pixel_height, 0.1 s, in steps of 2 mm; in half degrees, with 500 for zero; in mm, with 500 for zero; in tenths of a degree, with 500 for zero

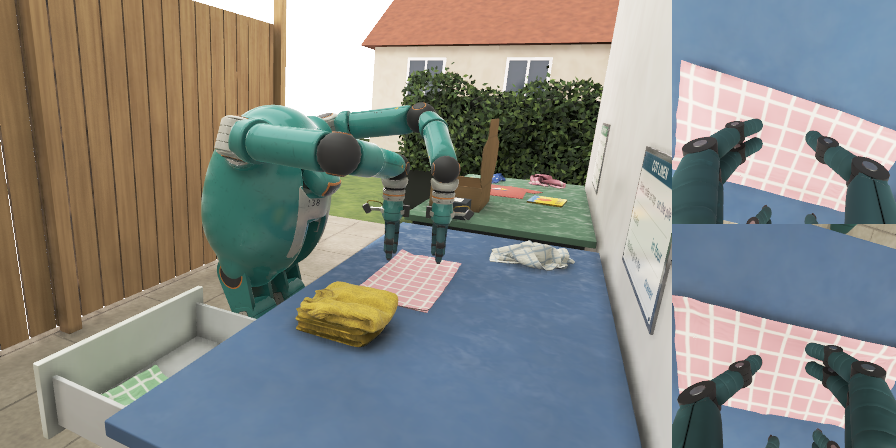R 167 395 1208, 0 100 -1, 18 1 98, 47, tips 0 -33 145, 12 31 147, -12 31 147. L 300 394 1194, 2 100 1, -19 1 -98, 46, tips 0 32 145, 12 -31 147, -12 -31 147. Base. Camera 1290, 1 26 97, 100 -4 0

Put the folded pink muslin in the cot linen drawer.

R391252444500517500501t500501500i500500500m500500500 L438257444500516500499t500500500i500500500m500500500 B500500500
